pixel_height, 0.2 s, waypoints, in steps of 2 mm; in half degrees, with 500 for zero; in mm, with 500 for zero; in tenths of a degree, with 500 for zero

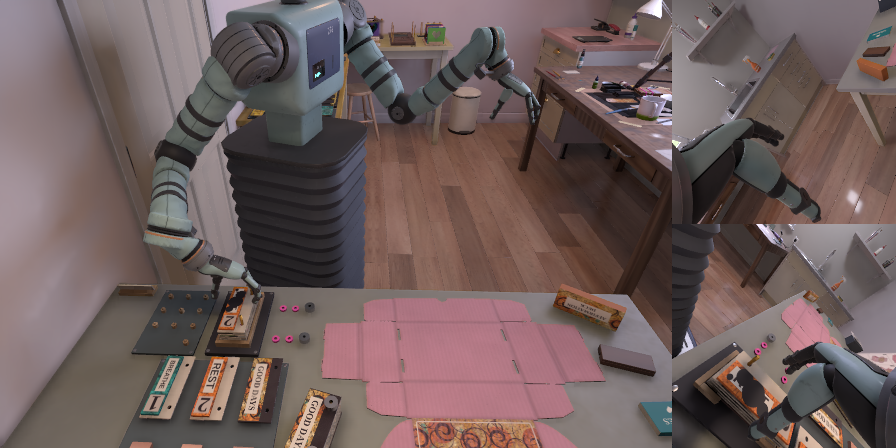R -226 615 638, 0 100 0, 100 0 -6, 78, tips 14 -8 104, 19 86 105, 5 79 106. L 457 403 1066, 0 100 0, -92 0 40, 81, tips 13 10 103, 18 -89 104, 3 -90 105. Base. Camera 1519, -1 57 82, 100 3 0

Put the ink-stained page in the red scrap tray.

R235295452500499500503t500498499i501502499m500511500 L512117558
